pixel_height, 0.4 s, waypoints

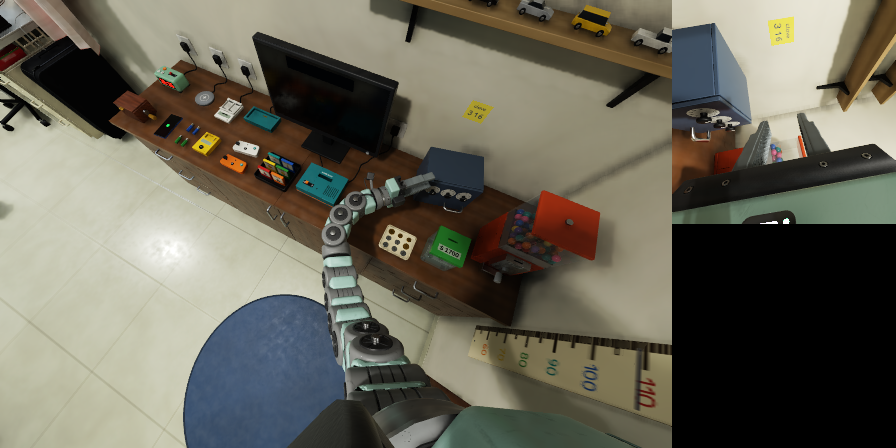R 302 636 398, 95 -9 31, -10 -99 3, 40. Base. Camera 899, 0 93 36, 100 0 0

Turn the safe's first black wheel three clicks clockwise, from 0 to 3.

R416195163500500500500 B500500500
